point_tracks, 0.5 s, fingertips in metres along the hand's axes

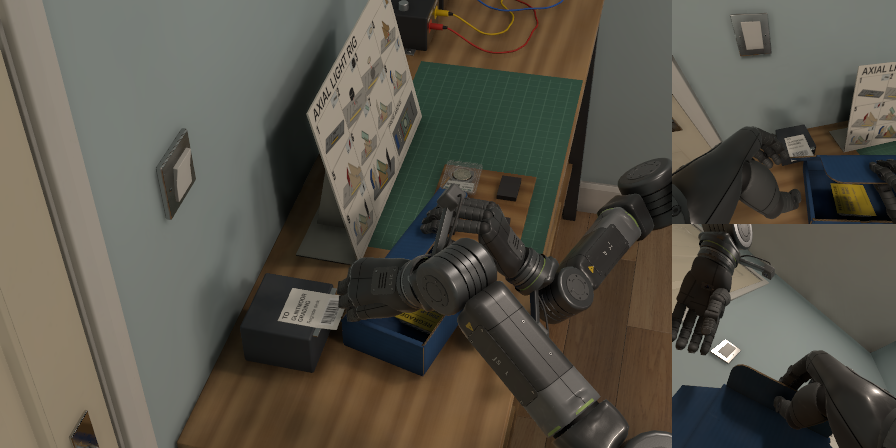R 136 9 1590, -97 -15 21, -3 -74 -68, 0, tips 15 40 123, 22 54 125, 5 52 125, -13 51 123, -28 53 110. L 67 87 1475, 15 27 95, 98 10 -18, 44, tips 15 -17 124, 21 -76 125, 4 -76 125, -12 -77 122, -27 -79 110. Base. Camera 1257, -5 -75 -66
0: (513.7, 242.2, 1.564)
1: (429.7, 234.3, 1.596)
2: (430.0, 224.1, 1.583)
3 thumb: (0.015, 0.040, 0.123)
4 index: (0.022, 0.054, 0.125)
5 middle: (0.005, 0.052, 0.125)
6 ring: (-0.013, 0.051, 0.123)
7 little: (-0.028, 0.053, 0.110)
10: (374.9, 268.0, 1.361)
11: (409.5, 291.4, 1.469)
12: (361.7, 286.1, 1.481)
13 thumb: (0.015, -0.017, 0.124)
14 index: (0.021, -0.076, 0.125)
15 middle: (0.004, -0.076, 0.125)
16 ring: (-0.012, -0.077, 0.122)
17 little: (-0.027, -0.079, 0.110)
base: (0.000, 0.000, 0.000)

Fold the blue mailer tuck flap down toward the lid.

0: (510.5, 246.3, 1.572)
1: (426.8, 237.8, 1.603)
2: (427.4, 227.5, 1.589)
3 thumb: (0.016, 0.051, 0.119)
4 index: (0.020, 0.046, 0.122)
5 middle: (0.005, 0.047, 0.123)
6 ring: (-0.012, 0.045, 0.120)
7 little: (-0.026, 0.049, 0.109)
10: (373.7, 268.3, 1.362)
11: (408.5, 291.7, 1.470)
12: (360.8, 286.4, 1.482)
17 little: (-0.027, -0.079, 0.109)
